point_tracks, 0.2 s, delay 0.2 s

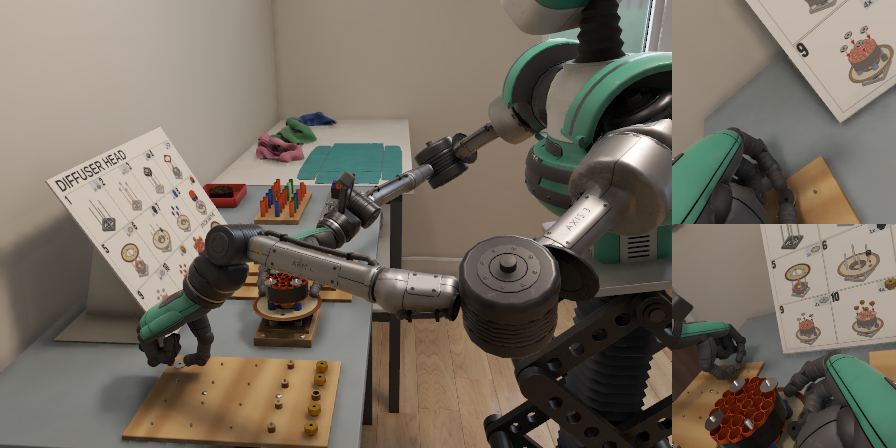R -77 108 937, -7 77 -64, -100 -2 9, 46, tips 18 5 125, 15 89 125, 6 44 74, -10 40 66, -21 39 59. L -220 202 807, 3 94 34, 99 1 -10, 5, tips 18 -32 107, 19 -60 108, 7 -44 65, -10 -41 58, -21 -40 53. Base. Camera 1296, -2 -94 -34
0: (296.3, 231.9, 1.014)
1: (307.9, 290.1, 0.934)
2: (267.6, 288.8, 0.940)
3: (0.018, 0.005, 0.125)
4: (0.015, 0.089, 0.125)
5: (0.006, 0.044, 0.074)
6: (-0.010, 0.040, 0.066)
7: (-0.021, 0.039, 0.059)
10: (167.0, 289.9, 0.766)
11: (186.3, 367.7, 0.805)
12: (169.1, 367.0, 0.808)
13: (0.018, -0.032, 0.107)
14: (0.019, -0.060, 0.108)
15: (0.007, -0.044, 0.065)
16: (-0.010, -0.041, 0.058)
17: (-0.021, -0.040, 0.053)
base: (0.000, 0.000, 0.000)

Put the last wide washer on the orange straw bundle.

0: (296.1, 233.8, 1.015)
1: (307.8, 292.1, 0.936)
2: (267.8, 291.1, 0.942)
3: (0.016, 0.005, 0.125)
4: (0.013, 0.088, 0.125)
10: (173.6, 236.1, 0.755)
11: (191.0, 317.6, 0.794)
12: (177.1, 317.0, 0.797)
13: (0.018, -0.036, 0.104)
14: (0.019, -0.055, 0.106)
16: (-0.010, -0.042, 0.058)
